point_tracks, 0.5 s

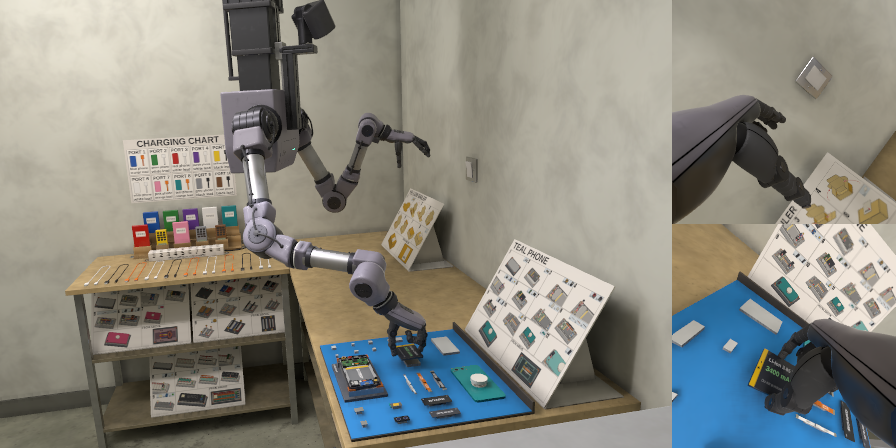R 186 319 1345, 5 97 22, 99 -7 10, 37, tips 15 9 125, 23 78 126, 5 44 69, -11 41 61, -27 39 56. L 299 -249 2043, 43 83 37, -90 35 26, 96, tips 15 12 123, 26 -105 124, 5 -106 125, -16 -106 122, -40 -102 103. Base. Camera 665, -5 -97 -22
0: (407.4, 304.0, 1.318)
1: (397.2, 349.6, 1.342)
2: (419.1, 347.4, 1.347)
3: (0.015, 0.009, 0.125)
4: (0.023, 0.078, 0.126)
5: (0.005, 0.044, 0.069)
6: (-0.011, 0.041, 0.061)
7: (-0.027, 0.039, 0.056)
10: (400.5, 130.7, 1.999)
11: (398.4, 164.1, 2.058)
12: (426.6, 152.6, 2.028)
13: (0.015, 0.012, 0.123)
14: (0.026, -0.105, 0.124)
15: (0.005, -0.106, 0.125)
16: (-0.016, -0.106, 0.122)
17: (-0.040, -0.102, 0.103)
base: (0.000, 0.000, 0.000)

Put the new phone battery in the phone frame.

0: (380.1, 299.9, 1.265)
1: (372.9, 347.1, 1.289)
2: (389.9, 345.6, 1.293)
3: (0.015, 0.012, 0.125)
4: (0.023, 0.075, 0.126)
7: (-0.027, 0.038, 0.055)
10: (400.5, 130.7, 1.999)
11: (398.3, 164.1, 2.058)
12: (426.6, 152.6, 2.028)
